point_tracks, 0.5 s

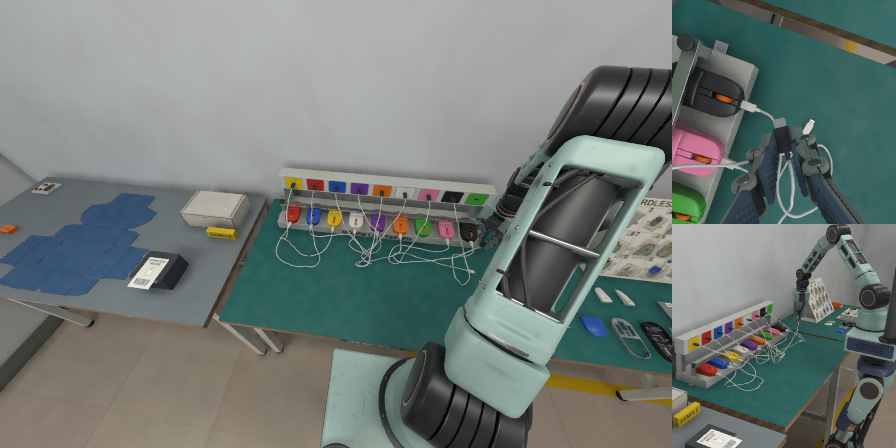R 510 61 764, 18 57 80, 46 67 -58, 15. Base. Camera 770, 0 -65 -76
0: (499.0, 220.6, 0.668)
1: (480.3, 237.3, 0.774)
2: (488.9, 244.6, 0.754)
base: (0.000, 0.000, 0.000)

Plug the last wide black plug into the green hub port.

0: (505.4, 198.0, 0.683)
1: (482.4, 217.1, 0.790)
2: (488.5, 218.8, 0.785)
